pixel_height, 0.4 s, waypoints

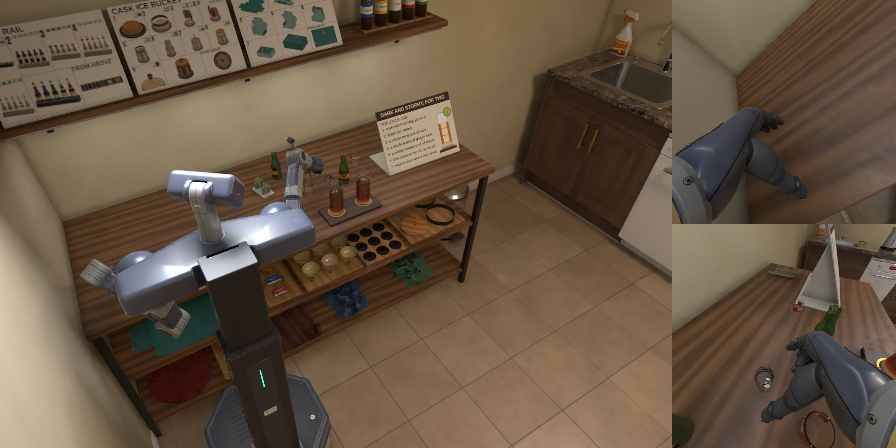R -154 1245 1765, -24 87 44, 87 0 49, 70, tips 15 -11 123, 16 105 124, 6 43 79, -10 40 66, -21 39 60. L -808 1265 1090, 3 100 2, 45 1 -89, 96, tips 15 12 123, 21 -106 124, 4 -106 125, -13 -107 122, -28 -104 102. Base. Camera 1328, -2 67 74, 100 3 0

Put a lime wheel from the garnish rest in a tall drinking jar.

R306169086500497500479t500516501i498489501m500500495r500500500l500500500 B500500500
